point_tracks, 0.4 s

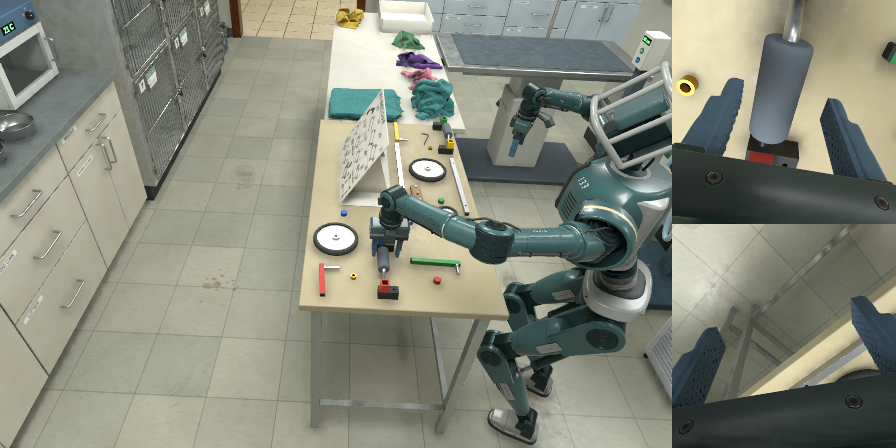R 662 -281 1709, -4 76 65, -55 53 -65, 95. L 150 85 1405, -4 75 66, 100 5 0, 59. Base. Camera 1882, 4 -75 -66
0: (525.4, 116.6, 1.631)
1: (520.1, 139.7, 1.746)
2: (510.7, 153.1, 1.672)
10: (389.3, 221.5, 1.326)
11: (397.8, 251.9, 1.406)
12: (371.5, 250.6, 1.405)
base: (0.000, 0.000, 0.000)

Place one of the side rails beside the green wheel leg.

10: (407.9, 199.4, 1.364)
11: (414.9, 230.3, 1.444)
12: (390.0, 229.1, 1.444)
